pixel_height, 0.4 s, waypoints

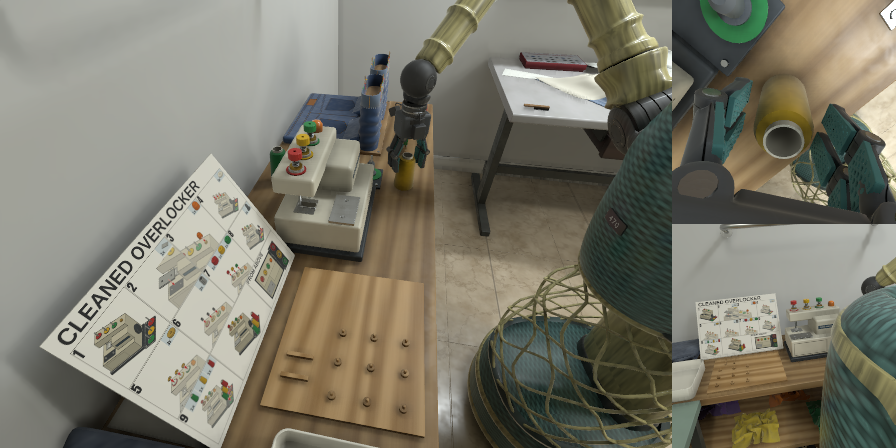R 201 540 877, 1 100 0, 96 0 28, 68. Base. Camera 617, 0 66 75, 100 0 0

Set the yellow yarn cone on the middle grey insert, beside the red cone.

R406160077500500500477
